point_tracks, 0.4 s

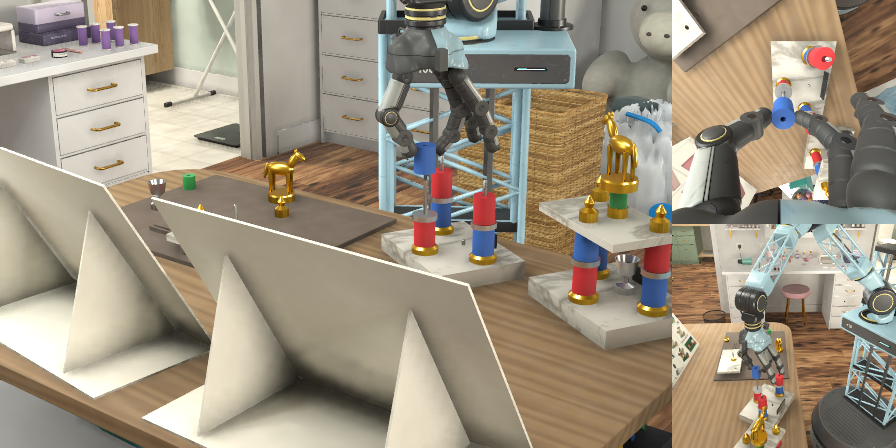R 135 -123 1682, 3 94 34, 94 -14 30, 27, tips 0 -27 175, 30 95 176, 0 23 178, -30 96 176. Camera 659, -2 -94 -34
0: (424.5, 62.4, 1.642)
1: (410.1, 143.2, 1.675)
2: (438.9, 139.6, 1.690)
3: (0.000, -0.027, 0.175)
4: (0.030, 0.095, 0.176)
5: (0.000, 0.023, 0.178)
6: (-0.030, 0.096, 0.176)

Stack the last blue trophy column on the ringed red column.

0: (424.7, 67.6, 1.645)
1: (414.9, 147.6, 1.680)
2: (434.5, 145.1, 1.690)
3: (0.000, -0.015, 0.171)
5: (0.000, 0.003, 0.170)
6: (-0.030, 0.095, 0.176)
